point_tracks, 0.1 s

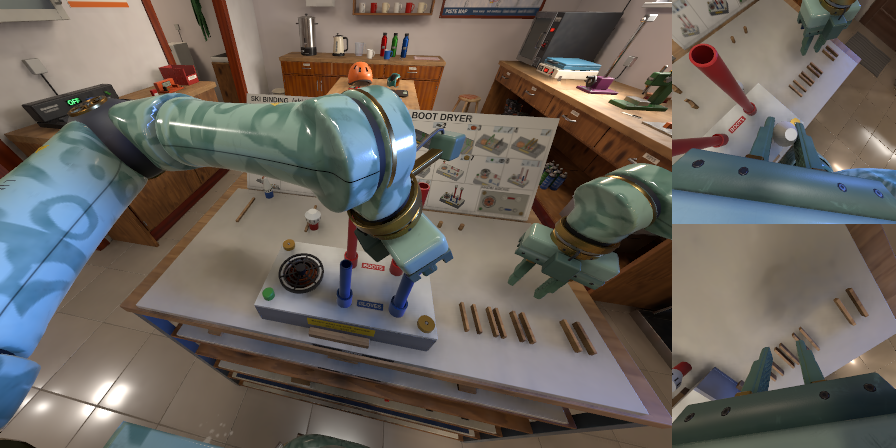R 373 119 436, -2 72 69, 77 45 -46, 34. L 117 46 314, 51 48 71, 33 66 -68, 27. Base. Camera 493, 0 -72 -70
0: (572.5, 243.4, 0.353)
1: (510.6, 276.1, 0.449)
2: (542.7, 292.2, 0.424)
10: (389.6, 211.7, 0.229)
11: (428.9, 269.1, 0.298)
12: (409.4, 243.9, 0.330)
base: (0.000, 0.000, 0.000)

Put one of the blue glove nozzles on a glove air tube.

0: (572.2, 243.4, 0.354)
1: (510.5, 276.1, 0.449)
2: (542.5, 292.1, 0.424)
10: (388.4, 214.5, 0.231)
11: (421.8, 263.2, 0.310)
12: (413.6, 252.4, 0.323)
